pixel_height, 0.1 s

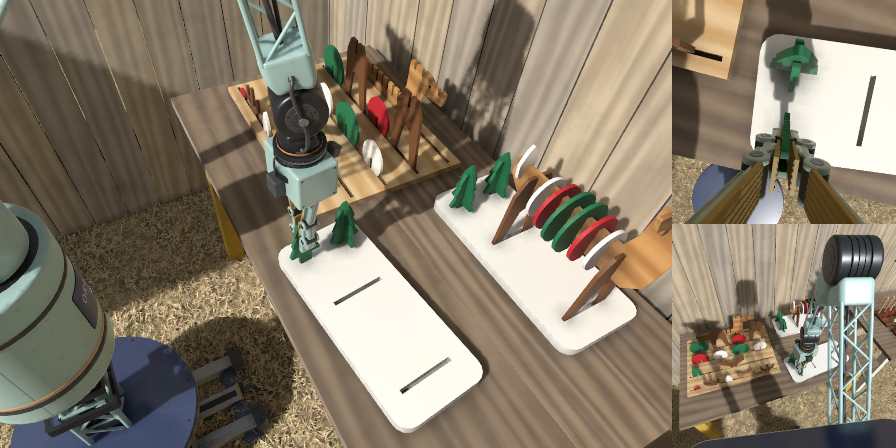R -56 779 623, -1 100 1, 55 1 -83, 7. Base. Camera 875, 1 76 65, 100 -1 0

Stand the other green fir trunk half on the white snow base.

R304239094500500500493
